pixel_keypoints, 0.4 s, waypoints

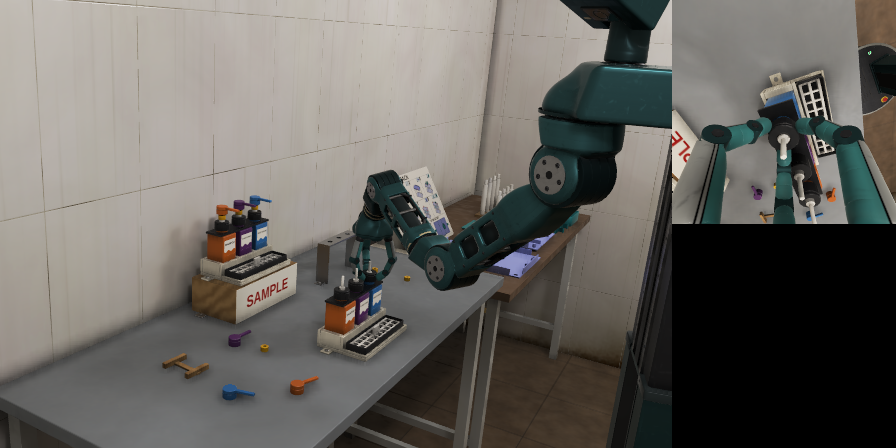R 81 118 1652, -6 96 28, 18 28 -94, 33, tips 0 -26 152, 21 12 152, -20 12 153. Base. Camera 702, 6 -96 -28

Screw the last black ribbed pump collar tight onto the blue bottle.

R536501500537570493528574508t500510496i487493493m515492492 B500500500
